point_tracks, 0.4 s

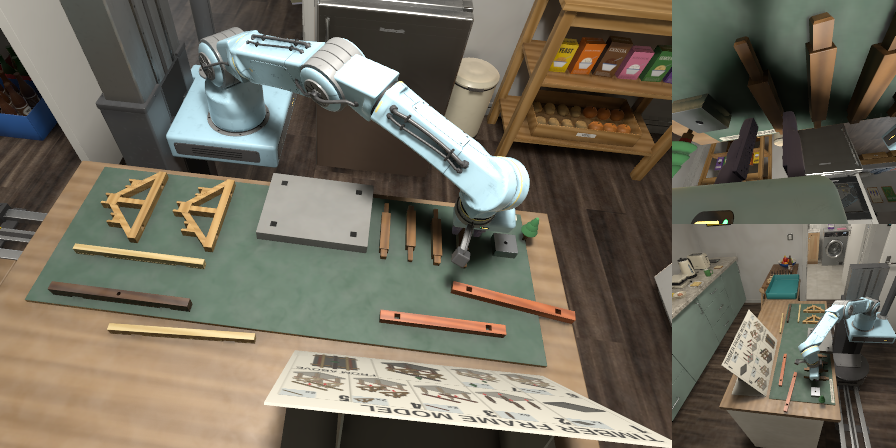R 244 10 852, -1 37 93, -99 -12 4, 30. Camera 727, 4 -59 -80
0: (478.0, 202.5, 0.741)
1: (471.3, 229.5, 0.851)
2: (445.7, 226.4, 0.853)

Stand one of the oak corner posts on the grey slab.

0: (475.6, 210.8, 0.754)
1: (469.6, 236.1, 0.864)
2: (444.3, 233.3, 0.866)
